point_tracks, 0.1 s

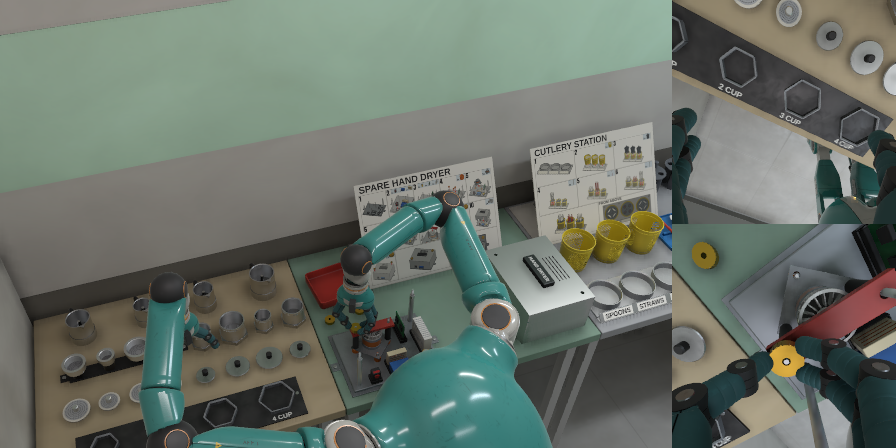R 48 254 1751, 1 73 68, 97 15 -17, 16, tips 0 -17 145, 12 16 146, -12 16 146. L -328 303 1539, 1 74 68, 74 -46 49, 126, tips 0 75 145, 12 -74 147, -12 -74 147. Base. Camera 2346, -1 -74 -68
0: (354.6, 292.7, 1.669)
1: (347.0, 323.4, 1.754)
2: (361.1, 325.9, 1.748)
3: (0.000, -0.017, 0.145)
4: (0.012, 0.016, 0.146)
5: (-0.012, 0.016, 0.146)
10: (176.9, 326.1, 1.458)
11: (213.1, 342.8, 1.575)
12: (157.1, 380.0, 1.503)
13: (0.000, 0.075, 0.145)
14: (0.012, -0.074, 0.147)
15: (-0.012, -0.074, 0.147)
base: (0.000, 0.000, 0.000)

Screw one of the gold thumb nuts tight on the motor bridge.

0: (354.8, 291.9, 1.670)
1: (350.9, 322.1, 1.756)
2: (357.5, 326.2, 1.746)
3: (0.000, 0.014, 0.126)
4: (0.012, -0.009, 0.134)
5: (-0.012, -0.009, 0.134)
10: (176.9, 326.2, 1.458)
11: (213.2, 342.9, 1.575)
12: (157.1, 380.1, 1.503)
